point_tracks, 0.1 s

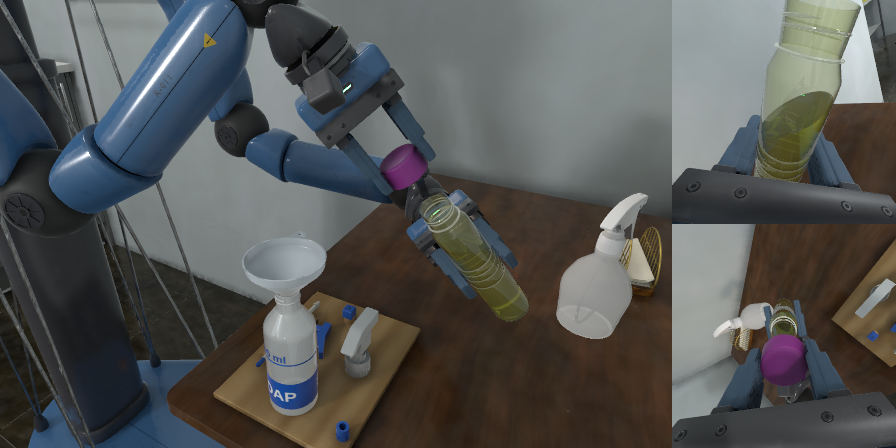R 71 -64 473, 62 66 42, -77 62 16, 46. L 180 56 529, 27 53 -81, -77 63 15, 51. Base. Camera 444, 0 -88 -47
0: (331.4, 75.1, 0.423)
1: (425.3, 144.1, 0.468)
2: (376.7, 183.5, 0.479)
10: (438.3, 218.3, 0.626)
11: (460.5, 287.3, 0.534)
12: (508.3, 251.7, 0.524)
base: (0.000, 0.000, 0.000)

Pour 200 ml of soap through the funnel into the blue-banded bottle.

0: (332.7, 75.5, 0.417)
1: (422.3, 150.6, 0.463)
2: (377.9, 181.8, 0.477)
10: (438.3, 217.9, 0.625)
11: (463.3, 284.8, 0.533)
12: (505.3, 253.3, 0.524)
